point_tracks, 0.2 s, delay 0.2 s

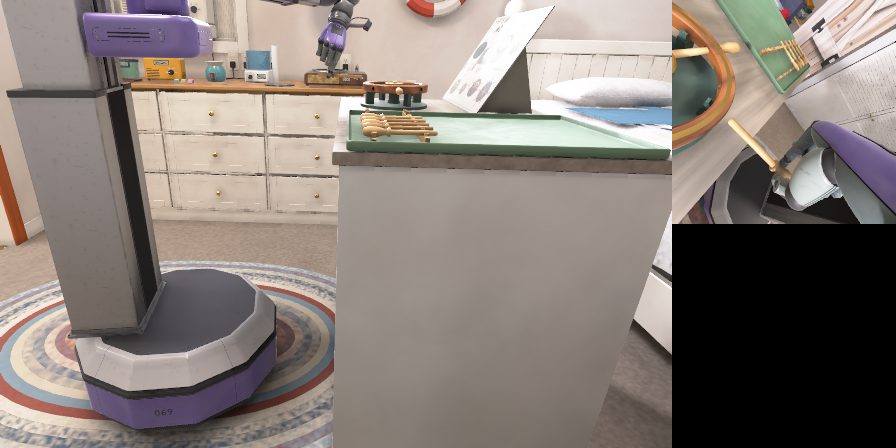R -20 -449 1239, -30 82 48, -4 50 -87, 0, tips 15 38 121, 16 63 122, 7 33 70, -8 28 64, -17 31 56. Base. Camera 1020, 2 -92 -39
0: (341.0, 29.7, 1.181)
1: (328.6, 71.2, 1.248)
2: (328.2, 72.5, 1.231)
3: (0.015, 0.038, 0.121)
4: (0.016, 0.063, 0.122)
5: (0.007, 0.033, 0.070)
6: (-0.008, 0.028, 0.064)
7: (-0.017, 0.031, 0.056)
base: (0.000, 0.000, 0.000)

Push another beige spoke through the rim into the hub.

0: (338.9, 41.7, 1.210)
1: (326.8, 81.5, 1.278)
2: (326.4, 83.0, 1.260)
3: (0.016, 0.052, 0.116)
4: (0.018, 0.049, 0.118)
5: (0.007, 0.032, 0.071)
7: (-0.016, 0.031, 0.057)
